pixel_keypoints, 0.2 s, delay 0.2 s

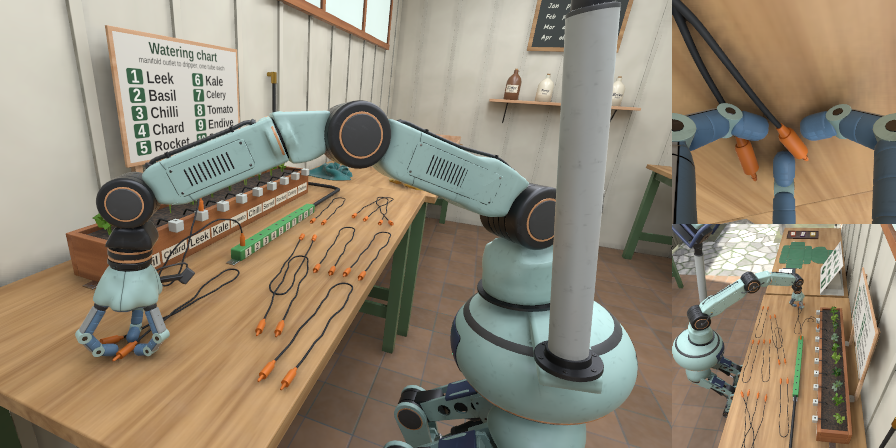R -337 205 595, -15 96 24, 25 27 -93, 28, tips 0 -22 132, 19 11 132, -20 11 132. Base. Camera 418, 6 -94 -35

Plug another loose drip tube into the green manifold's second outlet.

R295586501296677494290698507t500504501i496497500m504498500
